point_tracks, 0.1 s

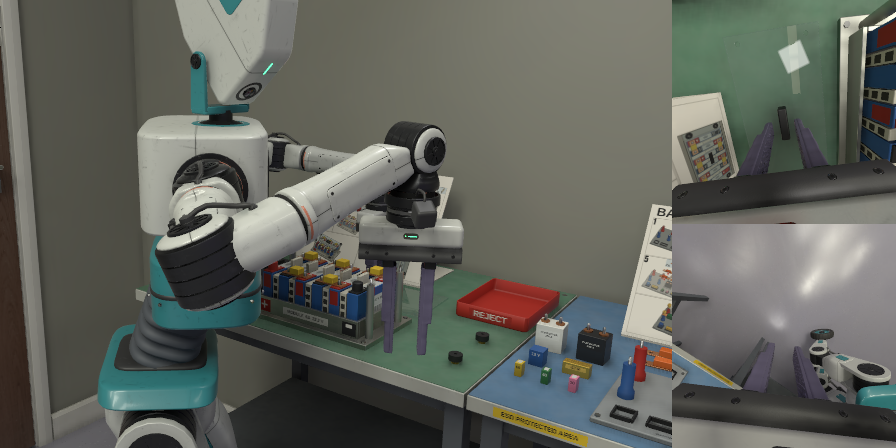R 91 157 927, -2 97 24, -100 -5 8, 32. L 97 124 1705, -3 97 24, -54 19 -82, 36. Base. Camera 1399, 3 -97 -24
0: (408.5, 254.4, 0.898)
1: (423.6, 342.6, 0.925)
2: (384.4, 340.2, 0.929)
10: (376.9, 226.1, 1.676)
11: (369.1, 276.8, 1.682)
12: (380.4, 271.1, 1.728)
base: (0.000, 0.000, 0.000)

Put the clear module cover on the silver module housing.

0: (408.5, 254.5, 0.898)
1: (423.6, 342.6, 0.925)
2: (384.5, 340.3, 0.929)
10: (376.5, 234.3, 1.680)
11: (368.8, 284.8, 1.686)
12: (380.1, 278.8, 1.732)
